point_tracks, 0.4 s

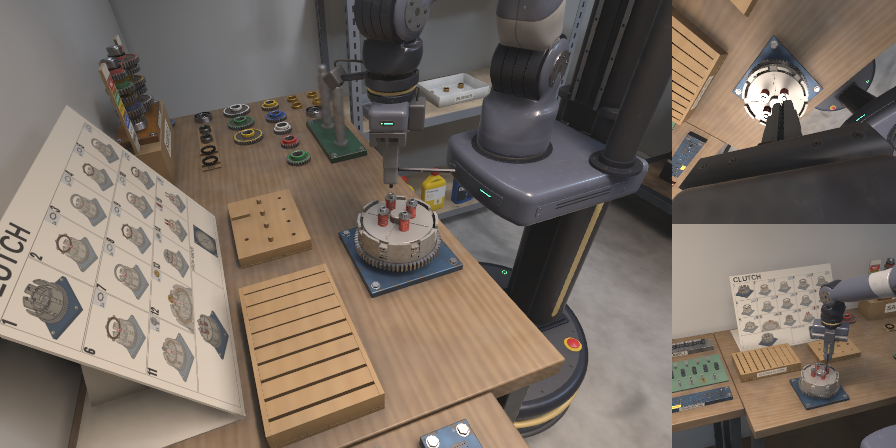R 83 -76 599, 8 78 62, 20 -62 76, 4. Base. Camera 1344, -8 -78 -63
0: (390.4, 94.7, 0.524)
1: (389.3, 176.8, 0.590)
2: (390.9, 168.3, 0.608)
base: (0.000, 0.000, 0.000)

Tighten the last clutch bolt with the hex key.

0: (390.4, 96.6, 0.526)
1: (395.2, 176.1, 0.594)
2: (384.8, 171.7, 0.606)
